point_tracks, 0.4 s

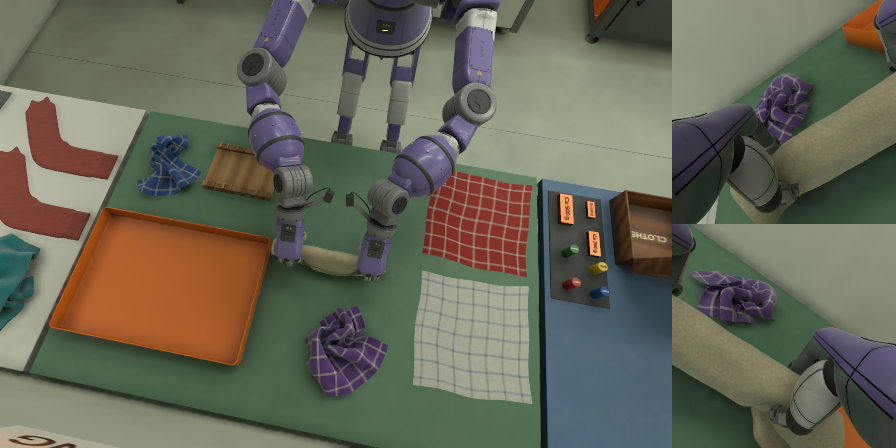R -97 85 955, 1 42 91, -18 89 -41, 4, tips 14 29 123, 21 51 126, 5 43 124, -12 45 121. L 67 115 945, -6 41 91, 18 -89 41, 4, tips 14 -27 123, 21 -48 125, 4 -43 123, -12 -47 121. Base. Camera 971, 2 -38 -93
0: (291.5, 238.3, 0.846)
1: (297.9, 252.1, 0.960)
2: (295.9, 260.8, 0.950)
3: (0.014, 0.029, 0.123)
4: (0.021, 0.051, 0.126)
5: (0.005, 0.043, 0.124)
6: (-0.012, 0.045, 0.121)
10: (368.4, 252.6, 0.836)
11: (362.3, 264.2, 0.950)
12: (360.8, 273.2, 0.940)
13: (0.014, -0.027, 0.123)
14: (0.021, -0.048, 0.125)
15: (0.004, -0.043, 0.123)
16: (-0.012, -0.047, 0.121)
base: (0.000, 0.000, 0.000)

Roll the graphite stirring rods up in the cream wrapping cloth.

0: (294.6, 233.8, 0.866)
1: (300.7, 247.0, 0.981)
2: (299.0, 254.2, 0.973)
3: (0.017, 0.045, 0.120)
4: (0.020, 0.038, 0.121)
5: (0.005, 0.042, 0.123)
10: (368.2, 247.6, 0.857)
11: (362.7, 258.8, 0.972)
12: (361.4, 266.1, 0.964)
13: (0.016, -0.042, 0.120)
14: (0.020, -0.038, 0.121)
15: (0.004, -0.041, 0.122)
